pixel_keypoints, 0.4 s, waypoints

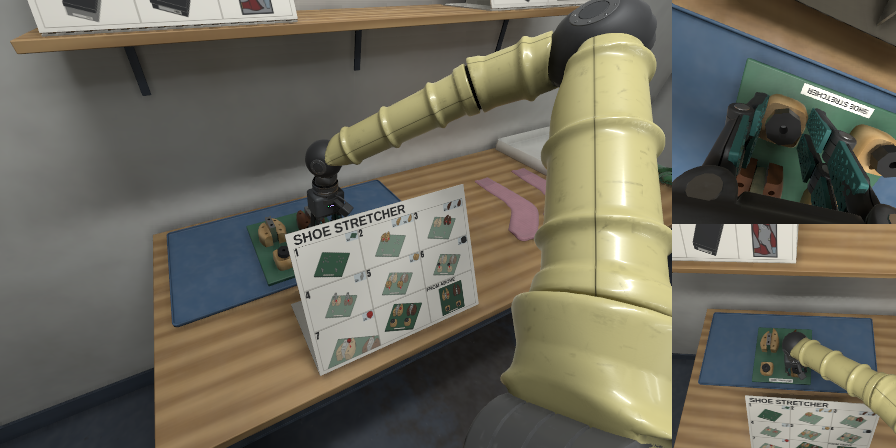R -25 31 846, 1 77 63, -88 31 -36, 43. Base. Head -31 39. Camera 639, 0 -77 -63

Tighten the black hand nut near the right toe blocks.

R489462501493514492487517510 B500500500
